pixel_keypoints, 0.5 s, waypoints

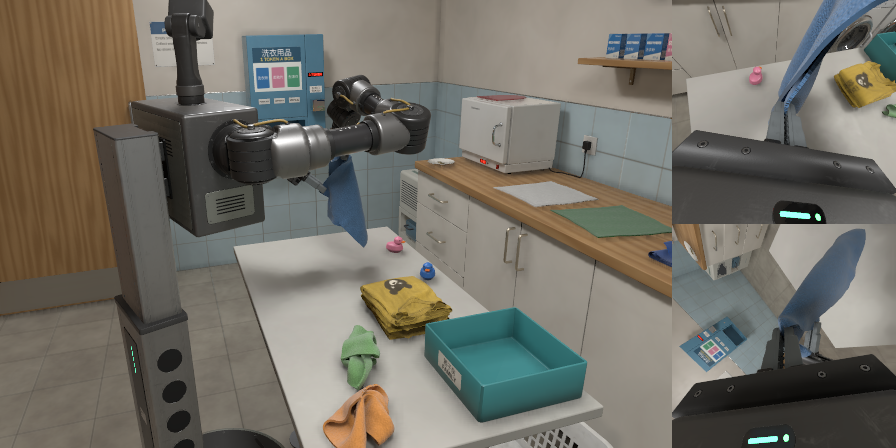R 27 -217 1643, 3 43 90, -21 89 -41, 4. L -44 -118 1739, 81 58 7, -19 38 -90, 3. Base. Camera 1533, -2 -94 -34

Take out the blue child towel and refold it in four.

R514375475512405476511411478 L461388493484430497486428491 B500500500
